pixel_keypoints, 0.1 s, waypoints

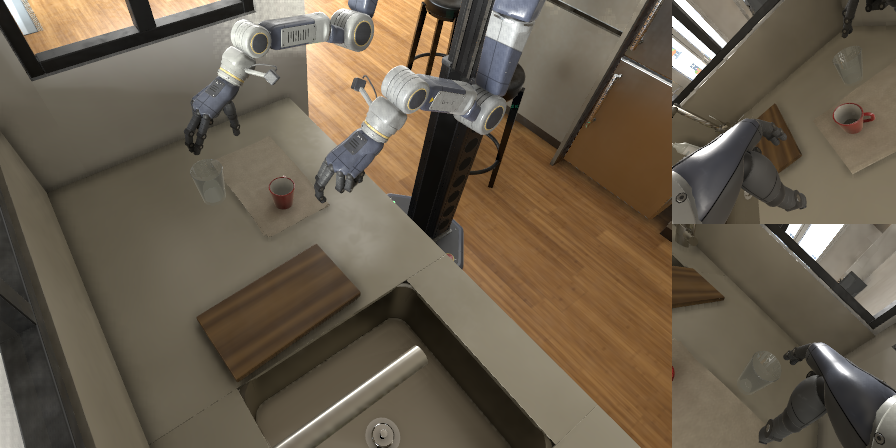R -278 -196 1032, -15 72 68, -65 45 -61, 96, tips 15 -12 123, 23 106 124, 6 106 125, -10 40 66, -21 40 60. L 9 -80 936, -8 64 76, 82 -39 41, 83, tips 16 2 125, 24 -96 126, 6 -96 126, -10 -40 66, -22 -39 59. Camera 1795, 2 -61 -79

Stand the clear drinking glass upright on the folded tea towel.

R365320476389378478346404476t500500500i500500500m500500500r500500500l500500500 L519379489533431491491459488t500500500i500500500m500500500r500500500l500500500
